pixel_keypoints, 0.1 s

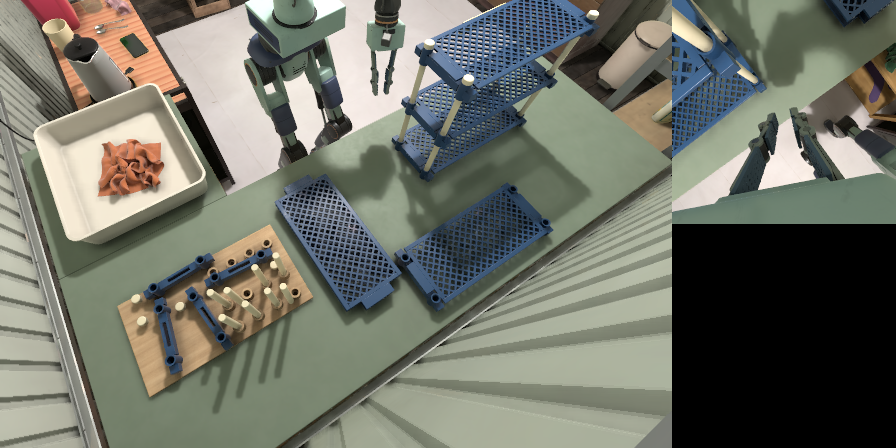R 142 -433 1053, 2 67 74, -98 15 -11, 24. Base. Camera 1738, 1 -41 -91

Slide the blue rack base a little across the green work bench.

R537257506544316495531319498
